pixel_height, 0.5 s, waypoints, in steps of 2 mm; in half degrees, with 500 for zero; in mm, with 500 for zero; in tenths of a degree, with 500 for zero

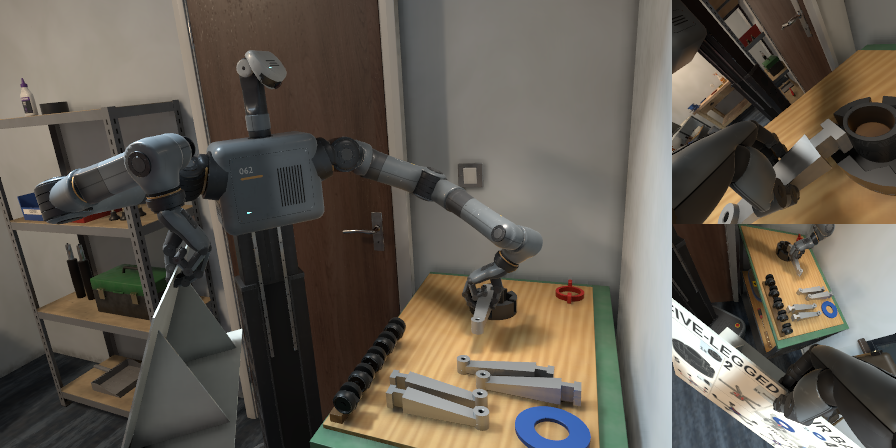R -330 310 828, -49 87 -8, 85 50 15, 0, tips 17 40 123, 24 53 125, 6 53 124, -14 43 56. L 351 627 1229, -1 100 -1, 90 0 -43, 30, tips 17 -24 123, 26 -70 125, 6 -69 125, -13 -42 57. Base. Camera 1545, -3 28 96, 99 10 0

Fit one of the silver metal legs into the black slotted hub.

R175275618500500500500t508541475i498474485m500485492r500500500 L484304454499503499486t504472491i499516496m500515495r500501500 B500500500
